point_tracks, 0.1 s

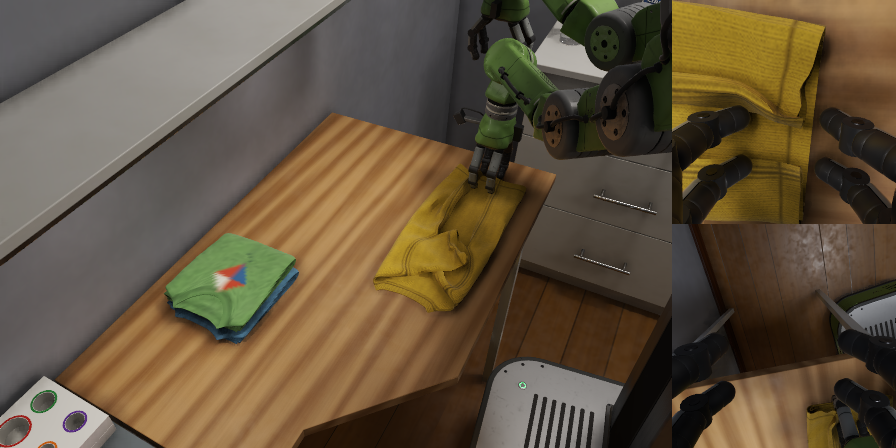R 353 -366 1290, 4 74 68, 76 42 -50, 69, tips 18 -43 146, 18 42 147, -18 42 147, -18 -43 147. L 319 -97 1244, -1 79 62, 51 -53 68, 43, tips 19 30 146, 18 -30 147, -18 -30 147, -18 29 146. Base. Camera 802, -4 -73 -68
0: (505.5, 0.8, 1.209)
1: (478.9, 49.7, 1.313)
2: (515.4, 61.1, 1.268)
3: (0.018, -0.043, 0.146)
4: (0.018, 0.042, 0.147)
5: (-0.018, 0.042, 0.147)
6: (-0.018, -0.043, 0.147)
10: (496.8, 126.2, 1.170)
11: (491.8, 169.8, 1.265)
12: (481.8, 184.2, 1.222)
13: (0.019, 0.030, 0.146)
14: (0.018, -0.030, 0.147)
15: (-0.018, -0.030, 0.147)
16: (-0.018, 0.029, 0.146)
base: (0.000, 0.000, 0.000)

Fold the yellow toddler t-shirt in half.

0: (505.2, 0.8, 1.210)
1: (478.6, 49.7, 1.313)
2: (515.2, 61.1, 1.268)
4: (0.018, 0.043, 0.147)
5: (-0.018, 0.043, 0.147)
10: (496.4, 127.2, 1.171)
11: (489.0, 174.6, 1.255)
12: (483.8, 182.0, 1.232)
13: (0.019, 0.015, 0.142)
14: (0.018, -0.007, 0.140)
15: (-0.018, -0.007, 0.140)
16: (-0.018, 0.009, 0.140)
